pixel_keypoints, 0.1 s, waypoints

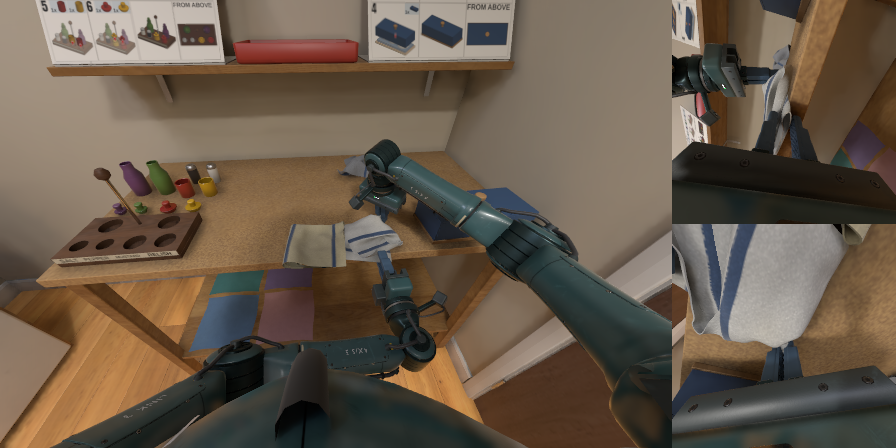R 133 -19 646, 16 59 79, -77 -43 47, 3. L 115 88 560, -13 -66 74, 1 75 66, 19. Base. Head -6 41. Camera 476, 0 -75 -66

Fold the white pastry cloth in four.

R545444500547490503542487497 L560618494545557489546546502 B500501500 E501500
